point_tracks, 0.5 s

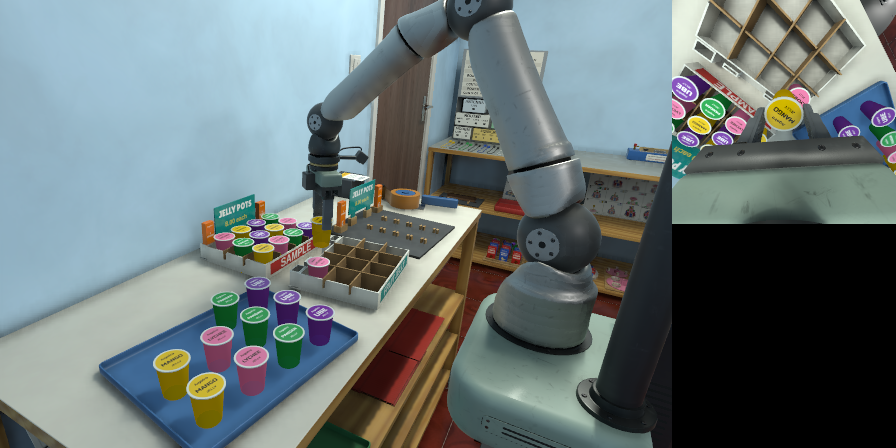R -32 -9 995, -4 94 35, 36 34 -87, 53. Base. Camera 1262, 4 -93 -35
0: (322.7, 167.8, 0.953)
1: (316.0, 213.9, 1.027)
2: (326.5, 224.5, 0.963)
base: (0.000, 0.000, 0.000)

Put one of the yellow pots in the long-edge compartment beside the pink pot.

0: (331.7, 174.4, 0.984)
1: (325.5, 219.6, 1.052)
2: (334.5, 228.3, 1.000)
